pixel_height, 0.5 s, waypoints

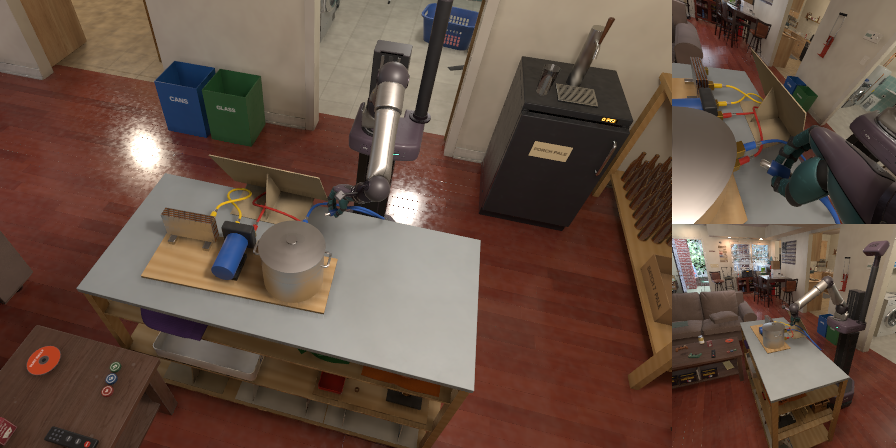R 42 1079 1018, -25 97 -5, -45 -7 89, 15, tips 16 32 124, 23 62 125, 6 62 125, -10 43 56, -22 42 51. Base. Camera 1325, 3 75 66, 100 -4 0

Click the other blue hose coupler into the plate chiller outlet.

R334210246500500500486t503530487i498484495m500486494r500499500l500500500 B497341501
